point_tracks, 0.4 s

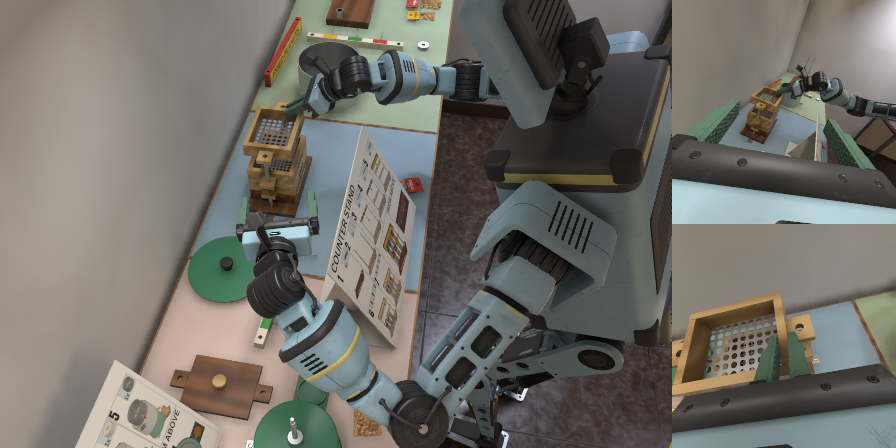R -116 -290 1527, -78 28 56, 18 -76 63, 12. L -104 -40 1091, -5 -69 72, 99 -11 -3, 110. Base. Camera 1220, -1 -63 -78
0: (325.8, 89.6, 1.460)
1: (287.9, 112.9, 1.517)
2: (290.7, 104.9, 1.537)
10: (276.3, 248.5, 1.004)
11: (313.2, 197.0, 1.089)
12: (242.1, 204.6, 1.093)
base: (0.000, 0.000, 0.000)

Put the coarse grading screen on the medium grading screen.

0: (326.0, 93.2, 1.467)
1: (288.7, 114.5, 1.528)
2: (290.6, 109.4, 1.540)
10: (276.4, 248.5, 1.004)
11: (313.3, 197.0, 1.089)
12: (242.1, 204.6, 1.093)
